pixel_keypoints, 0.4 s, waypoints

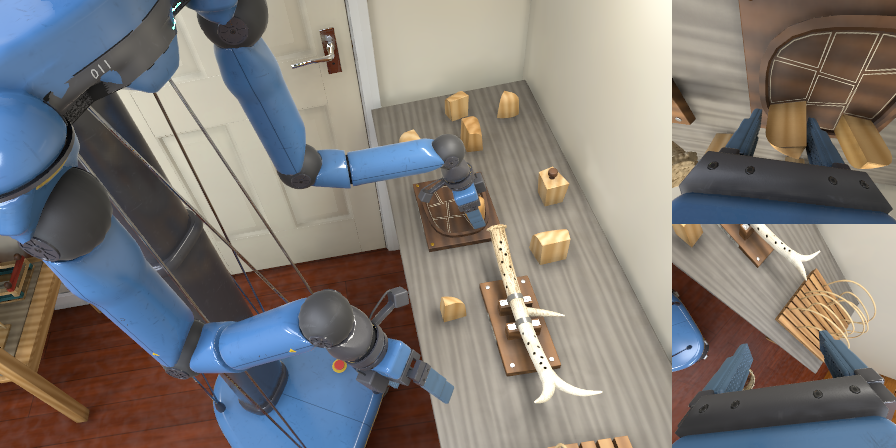R 130 252 870, 64 56 53, 64 -1 -77, 94. L 340 -28 1346, 45 57 69, -3 -76 65, 60. Base. Camera 1130, -17 -62 -77

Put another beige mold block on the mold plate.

R535688500 L606374412625408416626448416 B500500500
